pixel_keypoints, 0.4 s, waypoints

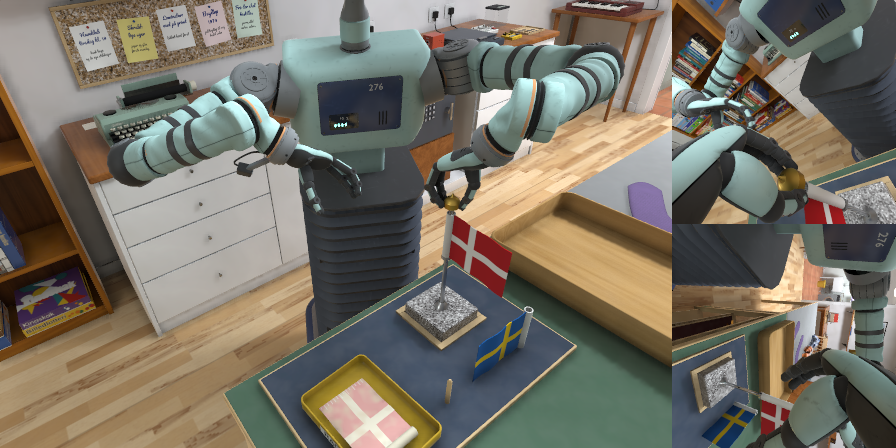R 2 -42 778, 49 87 -4, 73 -38 57, 70, tips 13 -2 105, 17 81 106, 3 81 105. L 192 -36 740, 6 81 58, 86 25 -45, 18, tips 14 -24 104, 20 -54 105, 6 -55 105. Base. Camera 689, -6 -82 -57

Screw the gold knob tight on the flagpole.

R467373500481476502517450498t500500500i500500500m500500500 L620365500617471499611460501t500486496i499508498m500508497 B500500500
